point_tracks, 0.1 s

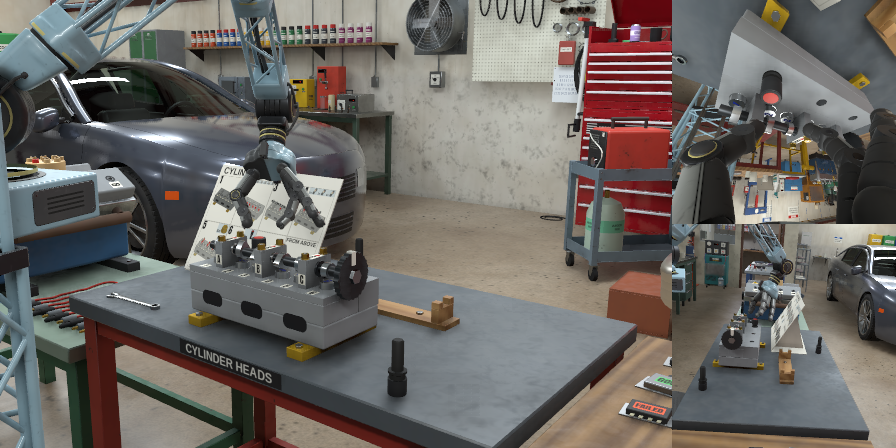R -153 -11 1542, -6 93 -35, 99 0 -16, 51, tips 0 -38 175, 30 115 165, 0 36 178, -30 110 168. Camera 524, 0 -98 -21
0: (268.7, 167.0, 1.584)
1: (247.7, 217.9, 1.547)
2: (280.0, 217.8, 1.536)
3: (0.000, -0.038, 0.175)
4: (0.030, 0.115, 0.165)
5: (0.000, 0.036, 0.178)
6: (-0.030, 0.110, 0.168)

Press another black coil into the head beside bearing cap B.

0: (275.1, 158.5, 1.528)
1: (253.9, 213.1, 1.505)
2: (289.3, 213.2, 1.493)
3: (0.000, -0.041, 0.175)
4: (0.030, 0.124, 0.158)
5: (0.000, 0.038, 0.178)
6: (-0.030, 0.123, 0.158)
